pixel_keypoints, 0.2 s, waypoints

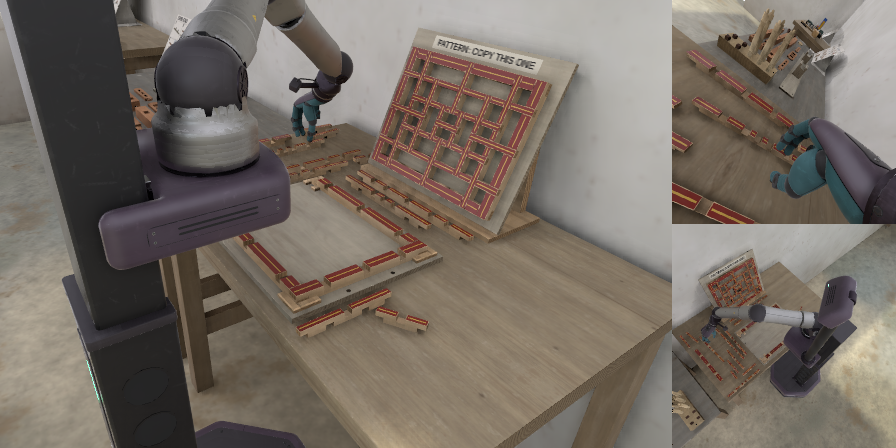R -85 -247 1398, -5 85 52, -57 -45 68, 32, tips 15 23 124, 24 70 126, 7 70 125, -10 40 66, -22 40 60. Base. Camera 1377, 3 -86 -50

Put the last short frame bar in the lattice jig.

R469299504472367506464360502t500500500i500500500m500500500r500500500l500500500 B500500500
